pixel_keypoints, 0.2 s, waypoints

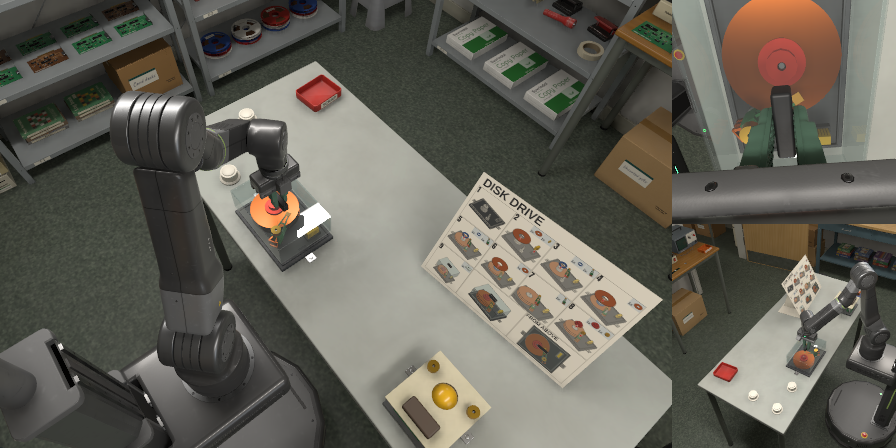R -143 -61 1187, -1 53 85, 79 -52 33, 16. Base. Camera 1100, 1 -53 -85

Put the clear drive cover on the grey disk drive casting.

R439423511440470513446464509 B500500500
